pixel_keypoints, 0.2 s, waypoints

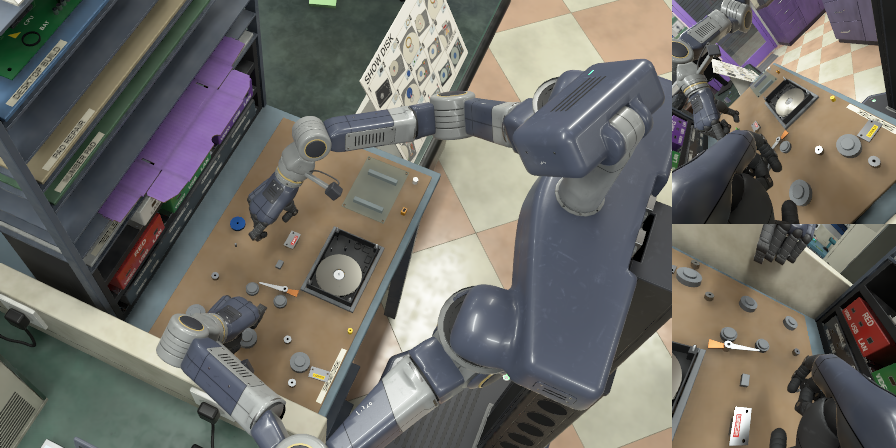R -128 10 1611, -3 48 88, -76 56 -33, 27, tips 16 18 106, 17 76 107, 6 43 74, -10 40 66, -21 39 60. L -171 213 1448, -2 48 88, -58 71 -40, 21, tips 17 -21 107, 17 -72 108, 6 -44 74, -10 -41 66, -22 -39 59. Base. Camera 2359, 3 -48 -88

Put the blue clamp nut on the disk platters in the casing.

R398441515410476513397494514t500500500i500500500m500500500r500499500l500500500 L403631500401681499417652501t500499500i500500500m500500500r500500500l500500500 B500500500
